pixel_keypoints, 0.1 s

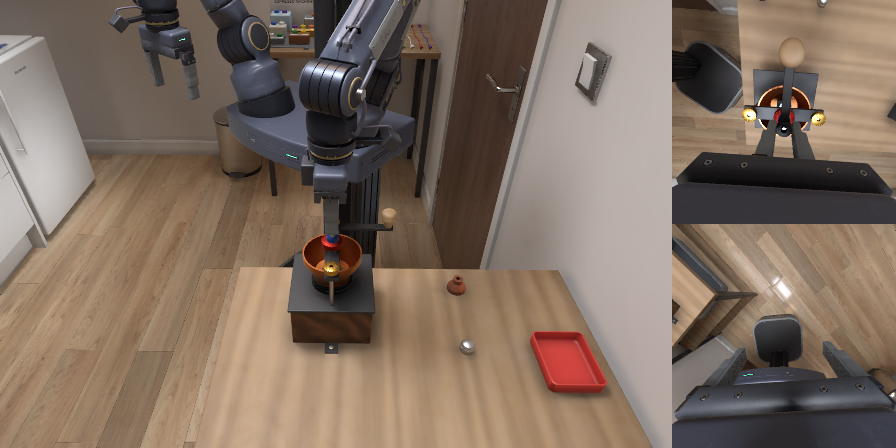R -342 -293 997, 0 80 61, -79 -37 49, 110. L -7 -4 761, 0 80 61, -4 61 -79, 21. Base. Camera 1500, 0 -80 -61

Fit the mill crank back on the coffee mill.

R328206500 L495400502494505507496488497 B500500500
